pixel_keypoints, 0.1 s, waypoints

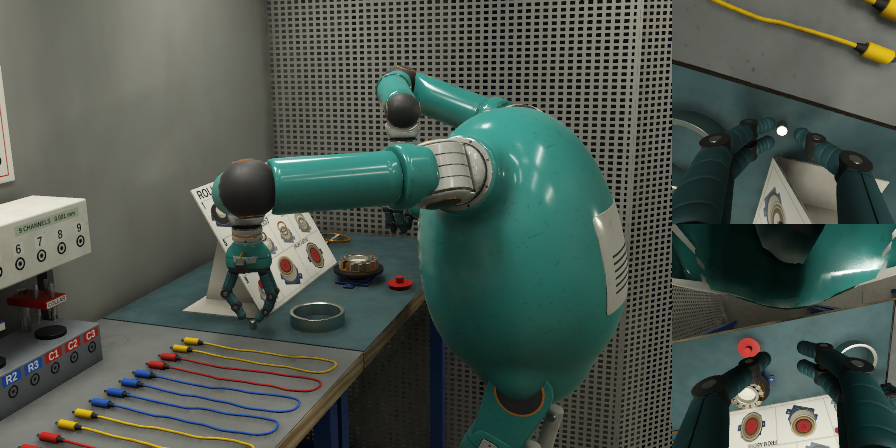R 141 -2 1690, 2 97 22, -50 21 -84, 28, tips 0 -23 146, 12 22 147, -12 22 147. L -168 175 1599, 2 97 23, -99 -1 14, 20, tips 0 19 145, 12 -17 146, -12 -18 146. Base. Camera 577, -3 -97 -24

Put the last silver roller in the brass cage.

R566413500570495499561501502t500500500i500499500m500500500 L412552502407639502424640502t500500500i500501500m500500500 B500500500
